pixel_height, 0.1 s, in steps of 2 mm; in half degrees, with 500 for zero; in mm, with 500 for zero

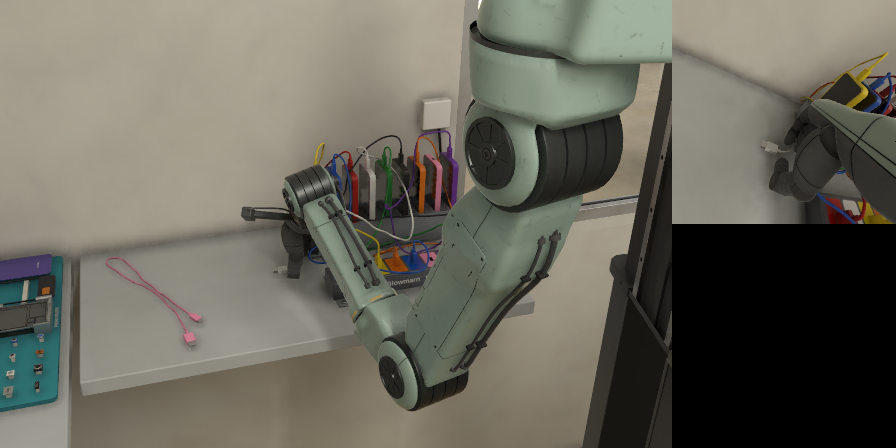R -83 747 1234, -9 99 6, 2 -5 100, 14, tips 22 33 129, 23 80 131, 8 52 90, -14 49 80. Camera 1612, 0 47 88, 100 1 0

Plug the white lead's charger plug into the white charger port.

R295267431500500500501t500499500i500500500m500500500r500500500
